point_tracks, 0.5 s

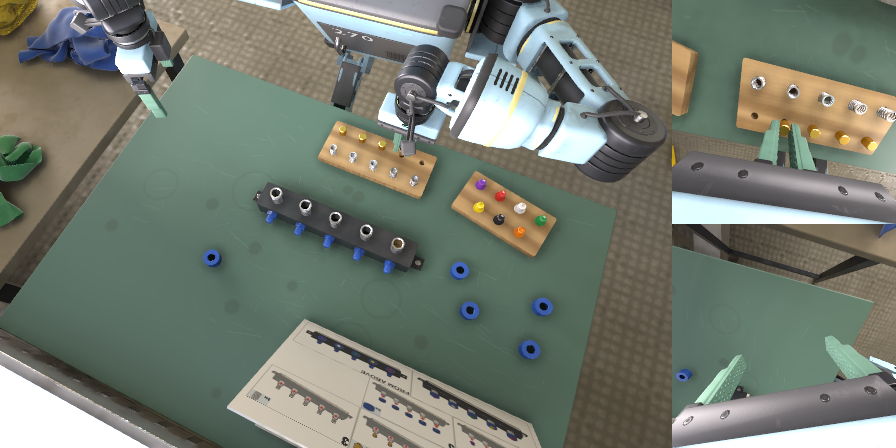R -328 -263 792, 2 37 93, -5 -93 37, 110. L 138 -155 847, 2 37 93, -92 -37 16, 14. Base. Camera 1628, -1 -37 -93
0: (132.3, 34.6, 0.680)
1: (158.2, 112.9, 0.768)
2: (165.3, 57.6, 0.816)
10: (412.0, 110.1, 0.736)
11: (394.8, 143.8, 0.850)
12: (410.8, 149.5, 0.845)
base: (0.000, 0.000, 0.000)

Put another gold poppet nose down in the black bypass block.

0: (132.3, 34.5, 0.680)
1: (158.1, 112.8, 0.768)
2: (165.3, 57.5, 0.816)
10: (400.1, 126.7, 0.653)
11: (384.3, 162.0, 0.767)
12: (399.0, 167.4, 0.763)
